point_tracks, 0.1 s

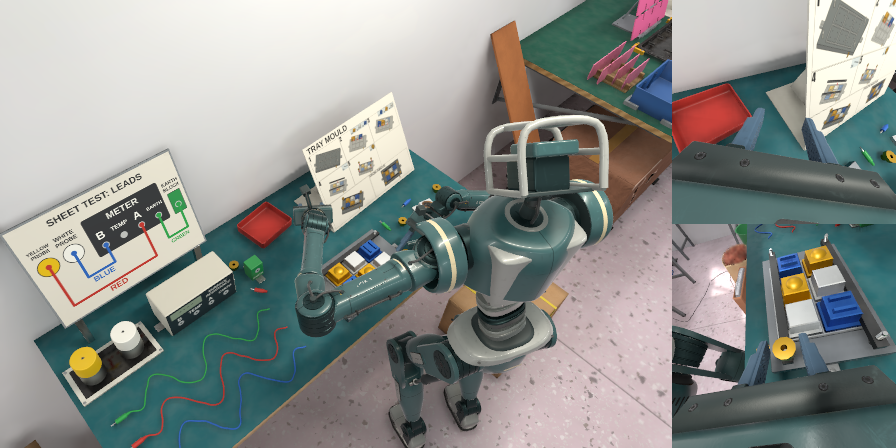R 213 89 1622, -59 79 13, -69 -59 42, 41. L -76 -52 1625, -10 -27 96, 99 -6 8, 53. Base. Camera 1362, 4 -64 -77
0: (429.4, 221.0, 1.606)
1: (412.7, 258.5, 1.609)
2: (397.7, 246.2, 1.634)
10: (312.3, 216.2, 1.511)
11: (322.1, 205.3, 1.629)
12: (298.0, 206.7, 1.622)
base: (0.000, 0.000, 0.000)

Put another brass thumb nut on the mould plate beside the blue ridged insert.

0: (430.2, 218.2, 1.596)
1: (413.3, 256.0, 1.599)
2: (398.2, 243.7, 1.624)
10: (312.3, 216.2, 1.511)
11: (322.1, 205.3, 1.629)
12: (298.1, 206.7, 1.622)
